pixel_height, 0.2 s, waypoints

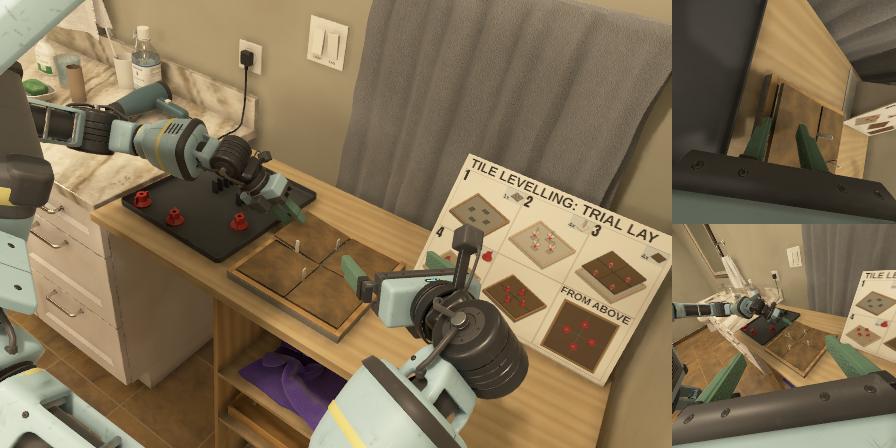R 128 429 518, -27 31 91, 96 4 27, 110. L -6 703 970, 69 73 6, 67 -60 -44, 35. Base. Camera 752, 8 59 81, 99 -13 0

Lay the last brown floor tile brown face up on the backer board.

R391262324 L292218049508500512500 B500500500
